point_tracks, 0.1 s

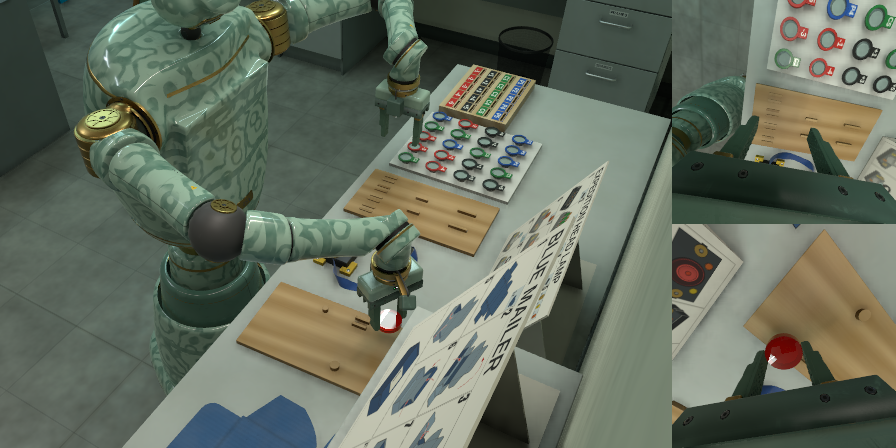R 98 173 1263, 2 74 68, -87 34 -34, 48. L 145 -202 1535, 1 73 68, 86 33 -38, 68. Base. Camera 1049, -2 -73 -68
0: (389.7, 271.7, 1.182)
1: (402.9, 308.8, 1.275)
2: (372.1, 323.1, 1.252)
10: (402.0, 88.2, 1.454)
11: (416.8, 139.7, 1.518)
12: (381.9, 128.7, 1.552)
base: (0.000, 0.000, 0.000)

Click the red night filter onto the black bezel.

0: (379.0, 244.0, 1.210)
1: (390.3, 283.1, 1.301)
2: (364.2, 294.6, 1.281)
10: (401.9, 88.1, 1.454)
11: (416.7, 139.6, 1.519)
12: (381.8, 128.7, 1.552)
